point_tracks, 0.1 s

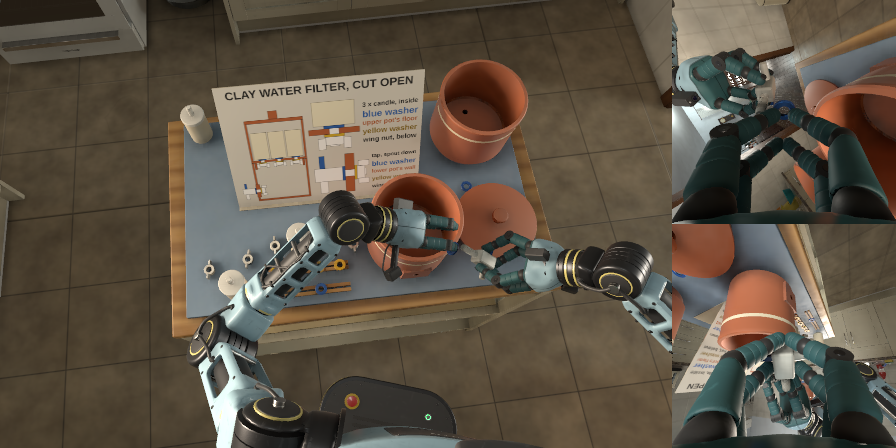R 281 70 914, -65 0 76, -37 87 -32, 0, tips 19 -5 130, 19 8 130, -19 18 131, -19 -18 131. L 201 22 907, 86 15 49, -50 0 87, 7, tips 19 12 130, 19 -11 130, -19 -7 130, -19 5 130. Base. Camera 1941, 0 -32 -95
0: (555.3, 265.8, 0.823)
1: (491.6, 256.9, 0.917)
2: (488.6, 266.8, 0.911)
3: (0.019, -0.005, 0.130)
4: (0.019, 0.008, 0.130)
5: (-0.019, 0.018, 0.131)
6: (-0.019, -0.018, 0.131)
10: (393.3, 225.8, 0.848)
11: (441.8, 235.2, 0.919)
12: (452.0, 235.5, 0.896)
13: (0.019, 0.012, 0.130)
14: (0.019, -0.011, 0.130)
15: (-0.019, -0.007, 0.130)
16: (-0.019, 0.005, 0.130)
base: (0.000, 0.000, 0.000)

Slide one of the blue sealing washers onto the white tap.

0: (555.5, 265.7, 0.823)
1: (491.8, 256.8, 0.917)
2: (488.9, 266.7, 0.911)
3: (0.019, -0.004, 0.129)
4: (0.019, 0.005, 0.129)
5: (-0.019, 0.012, 0.130)
6: (-0.019, -0.013, 0.130)
10: (393.6, 225.7, 0.848)
11: (443.3, 235.2, 0.916)
12: (451.0, 235.4, 0.899)
13: (0.019, 0.008, 0.129)
14: (0.019, -0.005, 0.127)
15: (-0.019, 0.001, 0.127)
16: (-0.019, -0.003, 0.126)
base: (0.005, 0.005, 0.000)
